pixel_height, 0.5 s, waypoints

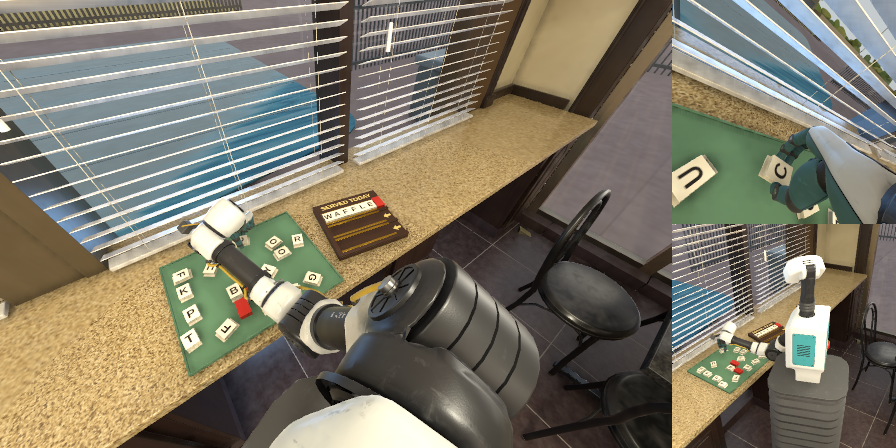R -297 614 524, 0 100 0, -27 0 96, 29, tips 15 26 124, 24 69 125, 7 69 125, -9 40 58, -21 40 53. Base. Head -56 46. Camera 677, 0 72 69, 100 0 0

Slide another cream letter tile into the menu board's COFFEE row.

R281229062500541500485t501517496i499492498m500491497r499502498l500501498 B500500500 E501500
